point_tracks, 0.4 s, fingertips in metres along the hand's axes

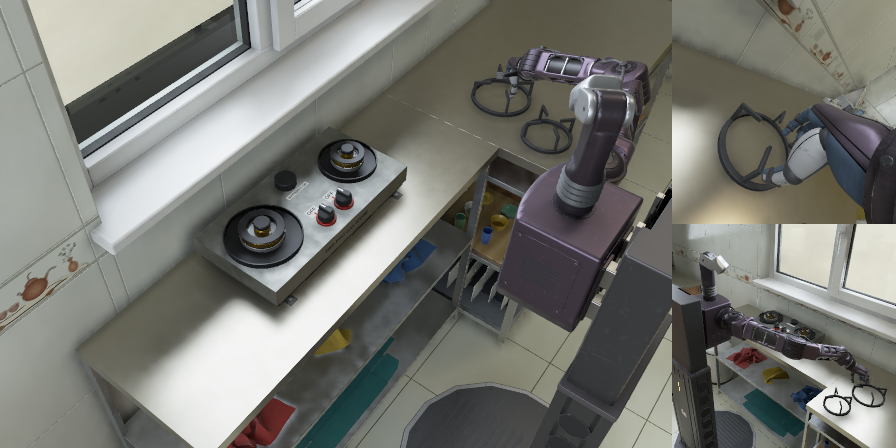R 463 -370 1891, 0 52 85, 0 -85 52, 36, tips 13 6 105, 13 72 106, 6 37 62, -8 34 55, -18 33 50. Base. Camera 1232, 0 -67 -74
0: (519.5, 51.0, 1.788)
1: (510.7, 91.9, 1.876)
2: (508.0, 76.1, 1.905)
3 thumb: (0.013, 0.006, 0.105)
4 index: (0.013, 0.072, 0.106)
5 middle: (0.006, 0.037, 0.062)
6 ring: (-0.008, 0.034, 0.055)
7 little: (-0.018, 0.033, 0.050)
base: (0.000, 0.000, 0.000)

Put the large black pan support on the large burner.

0: (518.5, 53.4, 1.793)
1: (510.0, 93.9, 1.881)
2: (507.5, 78.0, 1.910)
